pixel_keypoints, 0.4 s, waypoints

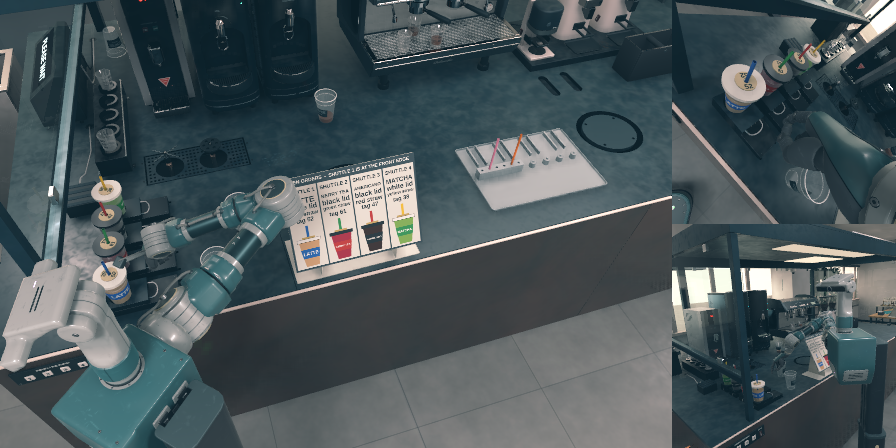R -491 132 1510, 8 72 69, -56 -54 63, 0, tips 33 78 95, 29 110 121, 5 40 64, -10 37 59, -22 38 55. Base. Camera 1438, 0 -64 -77

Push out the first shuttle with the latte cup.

R326550554340594551337587550t500501500m500499500r500500501l500500500 B500500500
